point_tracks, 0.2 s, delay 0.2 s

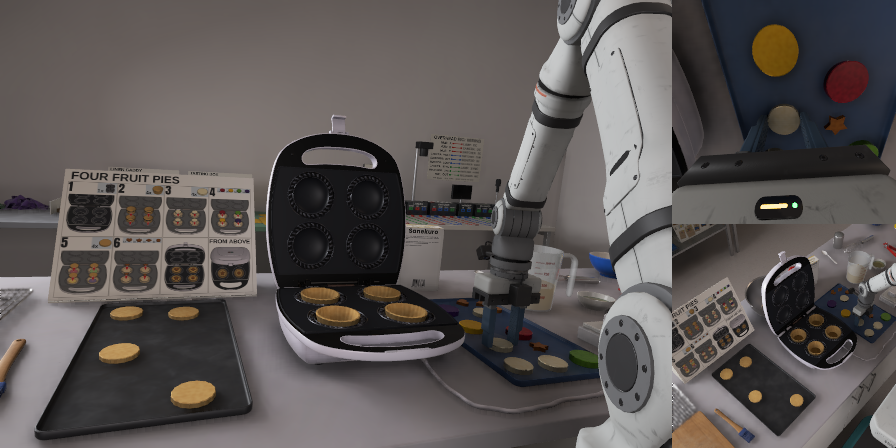R 303 212 795, -7 99 15, 96 2 30, 45. Base. Camera 327, 7 -99 -15
0: (507.6, 274.6, 0.778)
1: (484.4, 338.7, 0.786)
2: (513.9, 336.7, 0.805)
base: (0.000, 0.000, 0.000)

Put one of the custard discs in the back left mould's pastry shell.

0: (493.0, 237.9, 0.776)
1: (470.3, 302.2, 0.785)
2: (498.3, 301.2, 0.804)
